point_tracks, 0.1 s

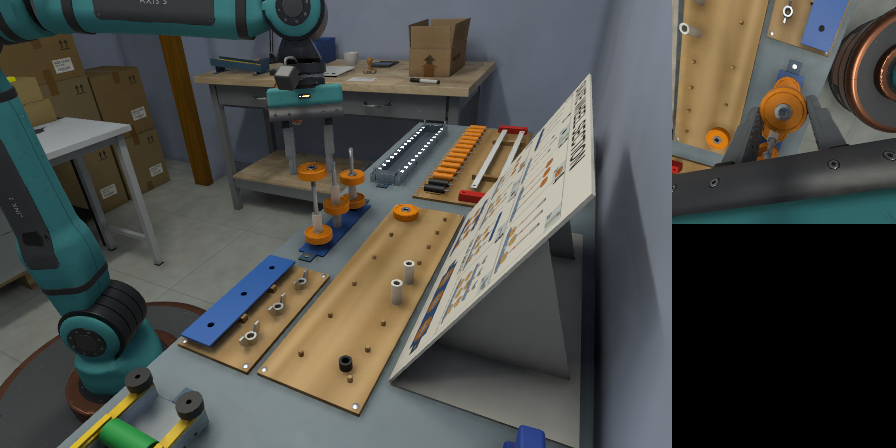R -39 -94 682, 8 95 30, -100 8 -1, 47. Camera 397, -6 -87 -49
0: (303.3, 85.7, 0.646)
1: (331.5, 162.7, 0.682)
2: (289.8, 166.0, 0.682)

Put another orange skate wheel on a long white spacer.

0: (304.5, 96.9, 0.654)
1: (329.2, 172.7, 0.690)
2: (294.1, 175.5, 0.690)
